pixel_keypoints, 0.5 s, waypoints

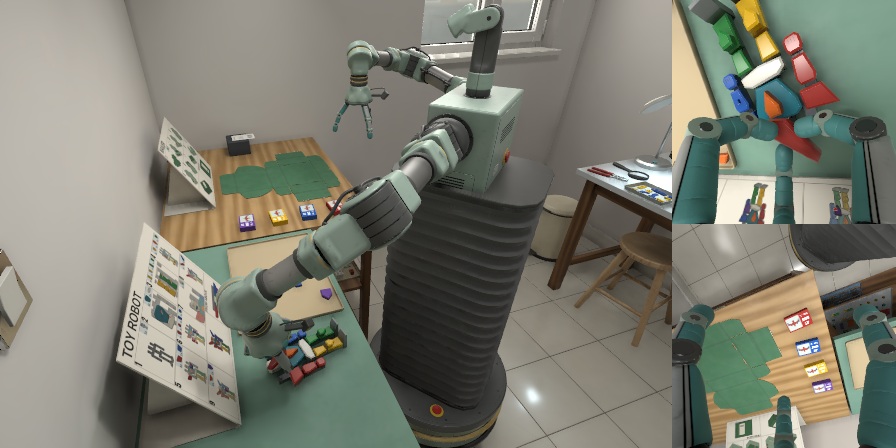R 79 -342 1357, 1 85 53, -55 45 -70, 142, tips 0 -82 147, 71 41 147, -71 41 147. L -122 287 839, 18 63 75, 56 56 -61, 20, tips 0 20 133, 13 -8 131, -17 -10 133. Base. Camera 748, -1 -84 -54

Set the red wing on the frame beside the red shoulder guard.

R521305500532347500509366500 L431699478449734490437720479t500498499i500500500m502503499 B500500500
